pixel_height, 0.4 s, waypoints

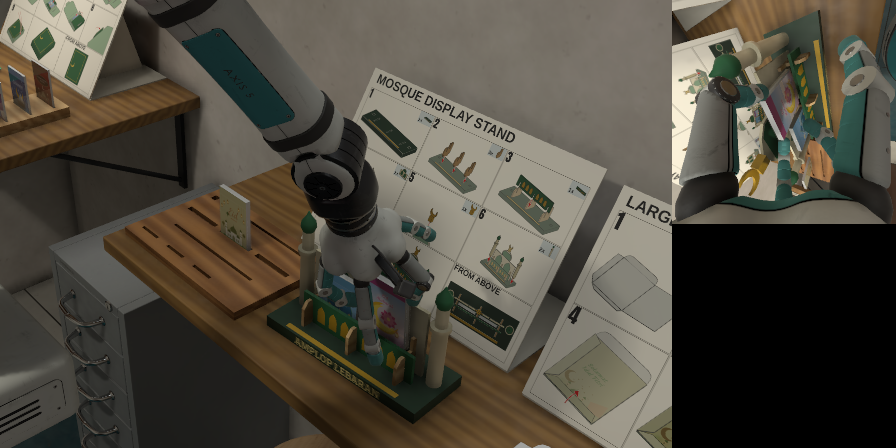R 83 664 879, 28 91 32, -88 12 45, 65, tips 0 -42 147, 89 -29 145, 20 27 145, -26 37 147, -94 -30 144. Base. Camera 811, 2 54 84, 100 -4 0

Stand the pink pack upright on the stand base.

R380290145500500501485t500507498i500500500m500500500r504489498l500500500 B500500500
